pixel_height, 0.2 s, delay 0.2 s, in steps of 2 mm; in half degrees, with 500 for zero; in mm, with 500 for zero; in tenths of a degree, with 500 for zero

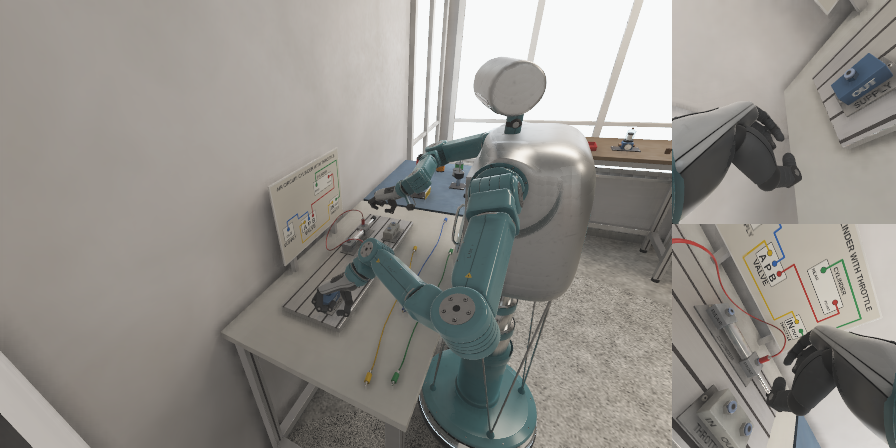R 131 589 1117, -9 91 40, -92 -24 32, 13, tips 17 27 106, 17 67 108, 6 43 74. L -68 629 609, -14 96 -25, 98 9 -20, 13, tips 17 -27 107, 18 -66 107, 7 -43 74. Base. Camera 1589, -4 49 87, 100 9 0

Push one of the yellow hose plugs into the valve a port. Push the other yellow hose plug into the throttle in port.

R383212497521484478500t501500500m500500499 L325335467469502500499t501501500i500500500m500500500
